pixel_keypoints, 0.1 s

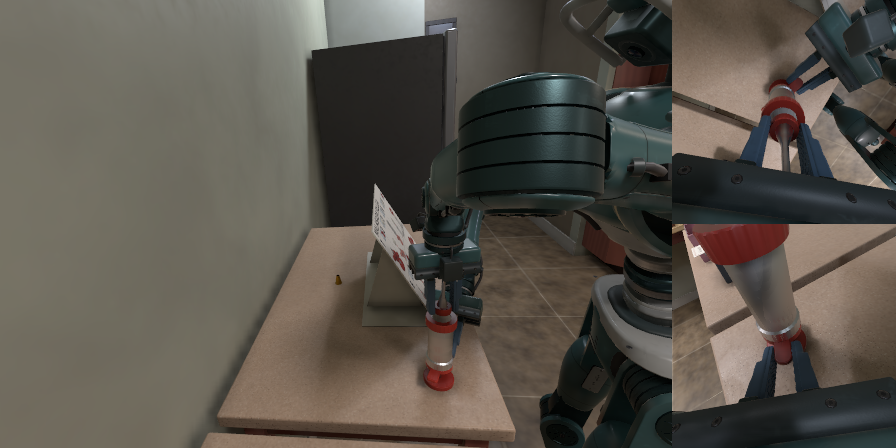R 228 261 680, -38 79 -48, -86 -10 51, 19. L 196 149 598, 10 93 36, 99 -11 2, 32. Base. Camera 555, -10 -93 -36

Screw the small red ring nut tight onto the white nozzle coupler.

R619608500612687507603682493 L606532499617620491592619509 B500500500
